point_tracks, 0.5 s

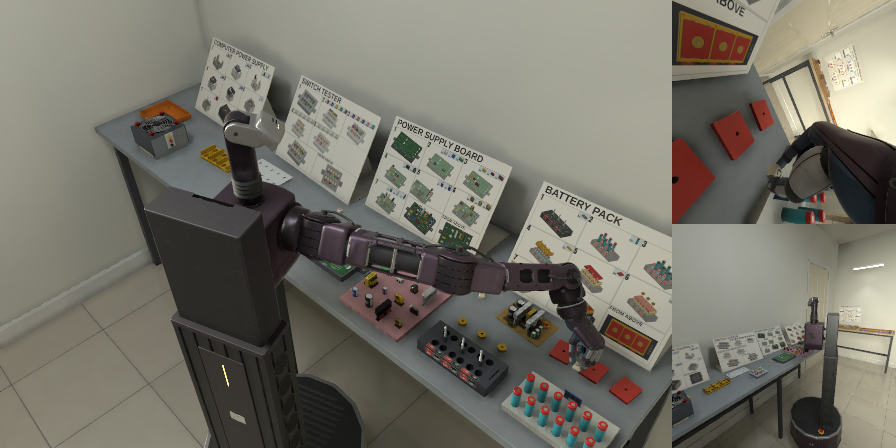R 548 313 1367, -19 92 36, 75 37 -54, 6, tips 13 25 104, 13 50 106, 6 37 61, -8 34 53, -18 33 49. Base. Camera 1210, -6 -77 -64
0: (597.3, 316.4, 1.325)
1: (573.4, 359.6, 1.374)
2: (584.6, 365.3, 1.360)
3: (0.013, 0.025, 0.104)
4: (0.013, 0.050, 0.106)
5: (0.006, 0.037, 0.061)
6: (-0.008, 0.034, 0.053)
7: (-0.018, 0.033, 0.049)
base: (0.000, 0.000, 0.000)

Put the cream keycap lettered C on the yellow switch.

0: (592.6, 260.6, 1.253)
1: (585.1, 314.2, 1.287)
2: (594.7, 313.7, 1.286)
3: (0.013, 0.027, 0.104)
4: (0.014, 0.046, 0.105)
